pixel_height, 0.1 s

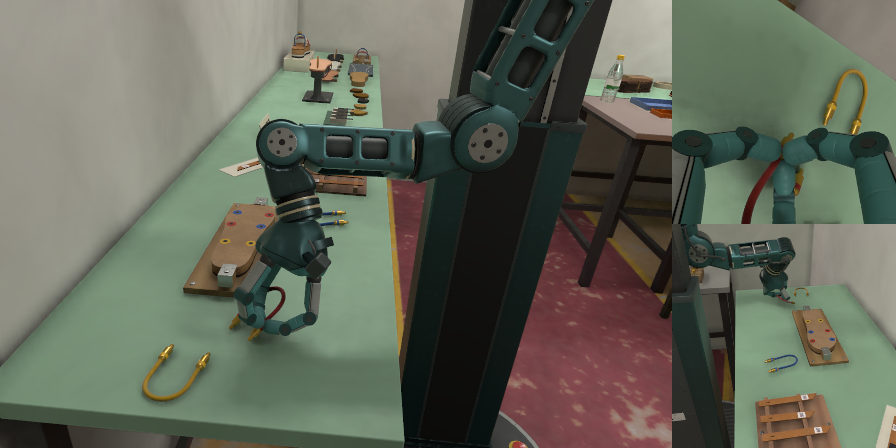R -78 430 511, -36 84 -40, -92 -27 27, 6, tips 0 -12 136, 7 4 135, -12 7 137. Base. Camera 458, 3 46 89, 100 -6 0

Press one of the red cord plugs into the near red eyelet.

R257328028500500500494t500504498i498499498m505497497
